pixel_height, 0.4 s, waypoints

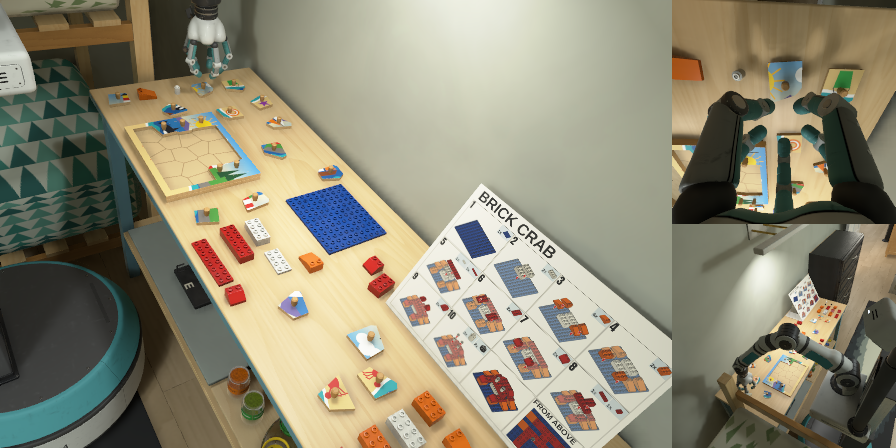R -250 705 1359, 1 100 0, 95 -1 -30, 46, tips 0 -31 147, 30 -9 147, 19 25 146, -18 25 147, -30 -9 146. Base. Camera 792, 11 67 74, 99 -16 0

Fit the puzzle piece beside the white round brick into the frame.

R203070070500500500489t500506500i495502500m497496500r503496500l504501500 B500500500
